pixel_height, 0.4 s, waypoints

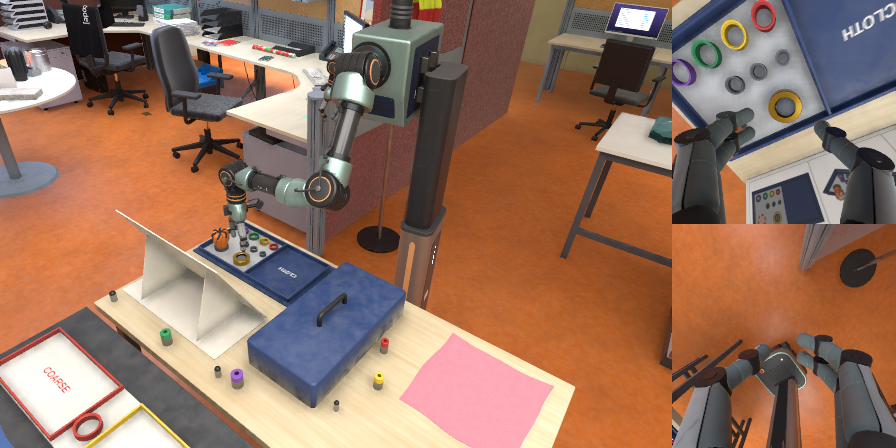R 5 759 2034, -9 100 3, 85 6 52, 29, tips 0 -24 146, 12 22 147, -12 22 147. L -271 874 1221, 0 100 0, 39 0 -92, 66, tips 0 42 145, 12 -41 147, -12 -40 147. Base. Camera 966, 2 55 84, 100 -4 0

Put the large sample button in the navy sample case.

R319117219494553493501t500500500i500500500m500500500 L239239092500500500501t500500500i500500500m500500500 B500500500
